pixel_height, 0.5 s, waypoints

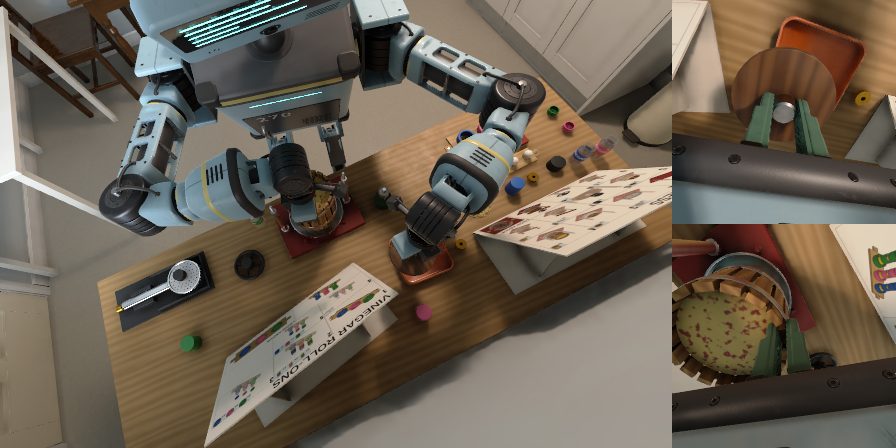R -119 677 280, 1 100 -1, 16 -1 -99, 7. L 122 703 191, 0 100 0, 90 0 43, 23. Base. Camera 851, -8 93 35, 100 9 0

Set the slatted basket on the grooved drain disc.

R312215146502501500493 L413249150500500500478 B500500500
